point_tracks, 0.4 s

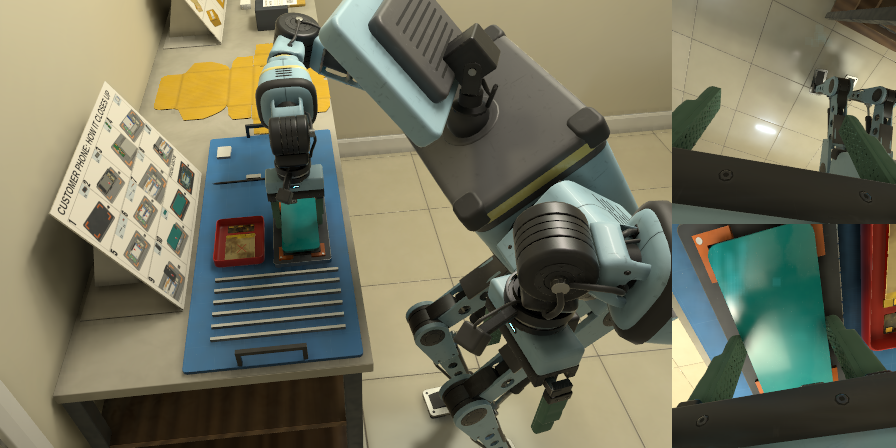R -76 -10 1194, 4 73 68, -100 9 -4, 74. L 210 178 673, 4 73 68, -27 -65 72, 110. Base. Camera 1662, -4 -73 -68
0: (292.9, 172.3, 1.112)
1: (320.7, 216.2, 1.195)
2: (275.4, 220.3, 1.192)
10: (534.5, 310.8, 0.592)
11: (489.2, 332.2, 0.720)
12: (544.0, 425.7, 0.627)
base: (0.000, 0.000, 0.000)

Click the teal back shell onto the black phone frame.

0: (293.5, 175.2, 1.116)
1: (317.7, 219.0, 1.199)
2: (279.4, 222.5, 1.196)
10: (534.6, 310.8, 0.592)
11: (489.3, 332.3, 0.720)
12: (544.1, 425.7, 0.627)
